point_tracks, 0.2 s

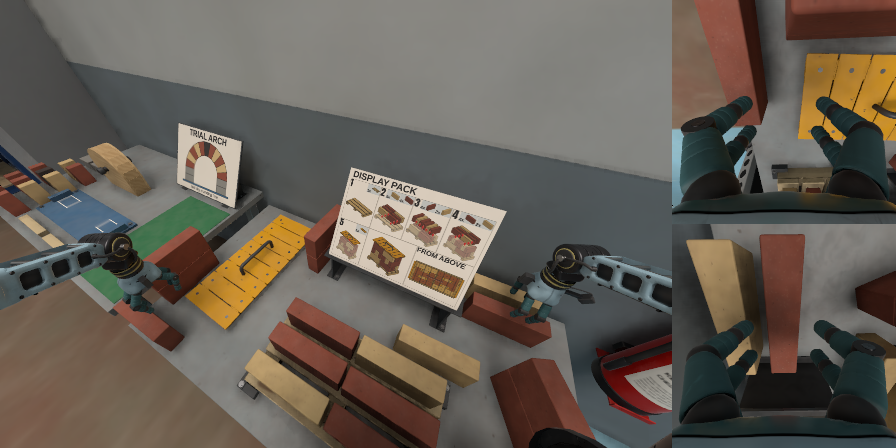R 536 233 648, 0 71 71, -48 62 -62, 62, tips 19 -39 131, 19 39 131, -19 39 131, -19 -40 131. L -517 209 659, 0 71 71, 52 -60 60, 65, tips 19 41 131, 19 -40 131, -19 -40 131, -19 41 131. Base. Camera 780, 0 -71 -71
0: (548.6, 282.1, 0.563)
1: (520.0, 292.3, 0.673)
2: (521.0, 316.2, 0.622)
3: (0.019, -0.039, 0.131)
4: (0.019, 0.039, 0.131)
5: (-0.019, 0.039, 0.131)
6: (-0.019, -0.040, 0.131)
10: (133.4, 271.3, 0.574)
11: (173.2, 282.8, 0.685)
12: (144.3, 305.9, 0.634)
13: (0.019, 0.041, 0.131)
14: (0.019, -0.040, 0.131)
15: (-0.019, -0.040, 0.131)
16: (-0.019, 0.041, 0.131)
base: (0.000, 0.000, 0.000)

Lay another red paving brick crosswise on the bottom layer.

0: (540.7, 287.8, 0.584)
1: (514.3, 296.5, 0.695)
2: (514.8, 320.2, 0.644)
4: (0.019, 0.040, 0.131)
5: (-0.019, 0.040, 0.131)
6: (-0.019, -0.039, 0.131)
10: (114.1, 290.2, 0.559)
11: (157.7, 298.5, 0.670)
12: (127.3, 324.3, 0.617)
14: (0.019, -0.041, 0.131)
15: (-0.019, -0.041, 0.131)
